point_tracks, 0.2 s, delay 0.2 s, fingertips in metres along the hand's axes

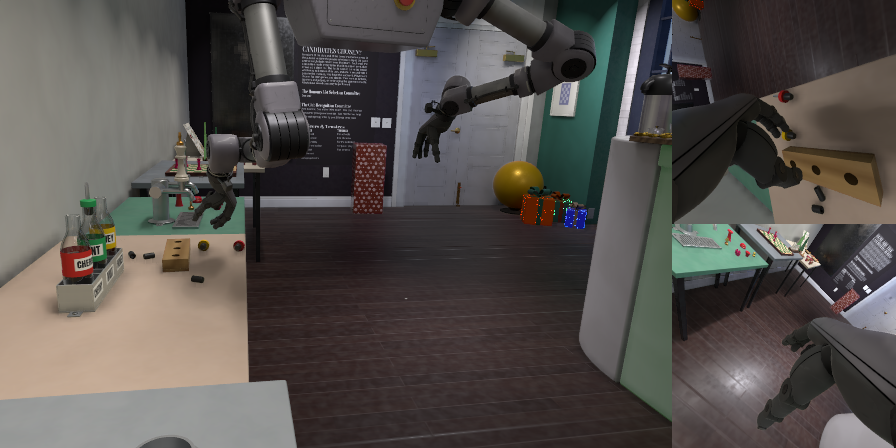R 283 -209 1518, -3 97 24, -35 -23 91, 96, tips 15 -12 123, 26 105 124, 5 106 125, -16 106 122, -40 102 103. L -348 -11 1313, -67 71 22, -49 -21 -85, 56, tips 15 -11 124, 24 -82 125, 5 -82 125, -11 -40 66, -27 -38 59. Base. Camera 1188, 3 -97 -24
0: (429.1, 116.3, 1.489)
1: (436.2, 157.8, 1.465)
2: (416.7, 153.7, 1.571)
3 thumb: (0.015, -0.012, 0.123)
4 index: (0.026, 0.105, 0.124)
5 middle: (0.005, 0.106, 0.125)
6 ring: (-0.016, 0.106, 0.122)
7 little: (-0.040, 0.102, 0.103)
10: (233.4, 186.7, 1.287)
11: (195.1, 216.0, 1.281)
12: (215.4, 222.0, 1.345)
13 thumb: (0.015, -0.011, 0.124)
14 index: (0.024, -0.082, 0.125)
15 middle: (0.005, -0.082, 0.125)
16 ring: (-0.011, -0.040, 0.066)
17 little: (-0.027, -0.038, 0.059)
base: (0.000, 0.000, 0.000)

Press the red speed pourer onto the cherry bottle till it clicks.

10: (236.9, 185.4, 1.325)
11: (209.0, 220.2, 1.345)
12: (234.8, 225.1, 1.387)
13 thumb: (0.015, -0.010, 0.124)
15 middle: (0.005, -0.081, 0.125)
16 ring: (-0.011, -0.040, 0.065)
17 little: (-0.027, -0.038, 0.060)
